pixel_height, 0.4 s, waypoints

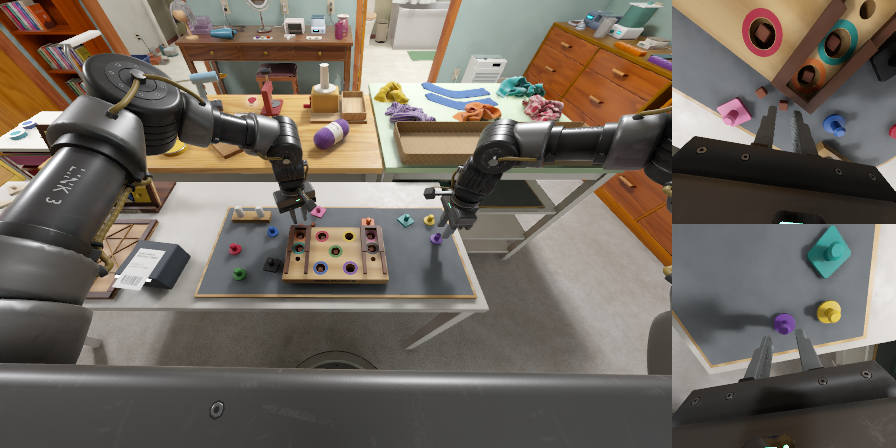R 324 547 393, 0 100 0, 1 0 100, 32. L -117 563 448, 0 100 0, -90 0 -43, 22. Base. Head 1 53. Camera 625, 0 80 60, 100 0 0

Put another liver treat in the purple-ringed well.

R443228078 L299222034500498500500 B500500500
